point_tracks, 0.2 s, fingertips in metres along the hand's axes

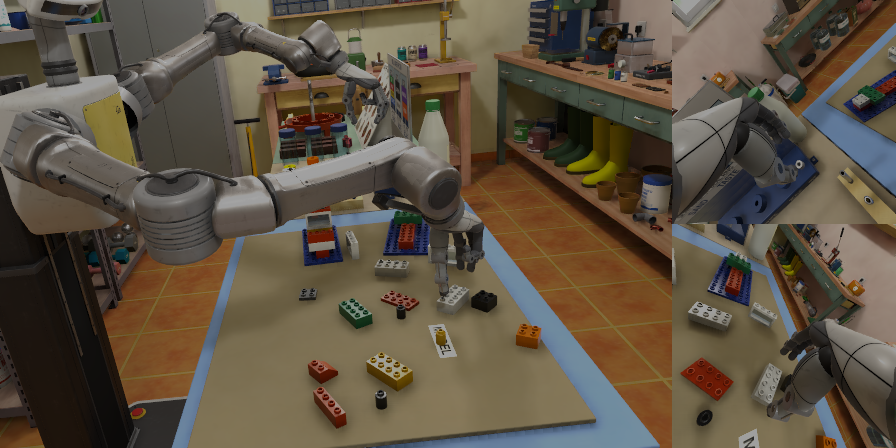R 203 87 947, 10 92 37, 60 -36 72, 79, tips 11 3 134, 26 98 136, 7 98 135, -11 43 71. L 78 -277 1446, 9 92 37, -98 2 19, 44, tips 14 -21 134, 26 -81 135, 7 -81 135, -11 -44 71. Base. Camera 520, -9 -92 -37
0: (451.5, 208.6, 0.902)
1: (439.5, 286.2, 0.912)
2: (465.3, 262.0, 0.982)
3 thumb: (0.011, 0.003, 0.134)
4 index: (0.026, 0.098, 0.136)
5 middle: (0.007, 0.098, 0.135)
6 ring: (-0.011, 0.043, 0.071)
10: (361.1, 70.7, 1.401)
11: (352.5, 118.3, 1.452)
12: (376.7, 116.8, 1.440)
13 thumb: (0.014, -0.021, 0.134)
14 index: (0.026, -0.081, 0.135)
15 middle: (0.007, -0.081, 0.135)
16 ring: (-0.011, -0.044, 0.071)
base: (0.000, 0.000, 0.000)

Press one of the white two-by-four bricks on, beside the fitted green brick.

0: (451.2, 212.1, 0.905)
1: (439.2, 289.3, 0.914)
2: (464.9, 265.1, 0.985)
5 middle: (0.007, 0.099, 0.135)
13 thumb: (0.013, -0.020, 0.134)
